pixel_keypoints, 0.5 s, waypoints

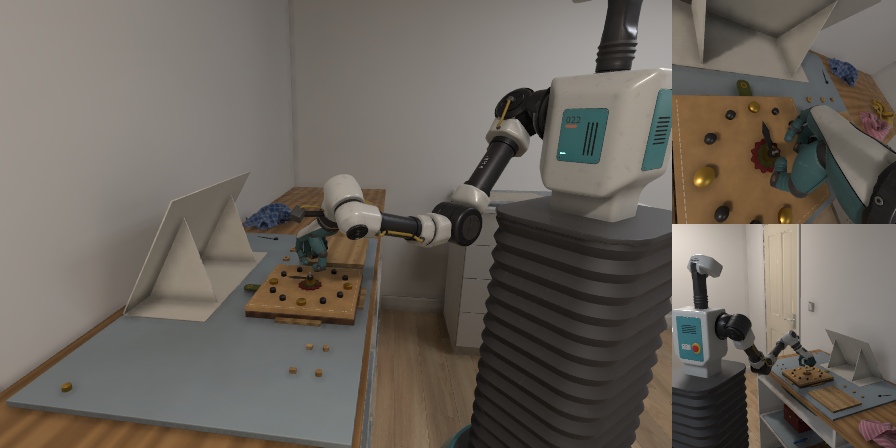R -59 108 886, 0 96 28, -61 -22 76, 14, tips 17 27 107, 18 67 108, 6 44 72, -10 41 61, -22 39 57. Base. Camera 434, 0 -96 -28

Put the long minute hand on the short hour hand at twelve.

R472488530478561526469554531t500500500i500500500m500499502r500500504l500500503 B499500500
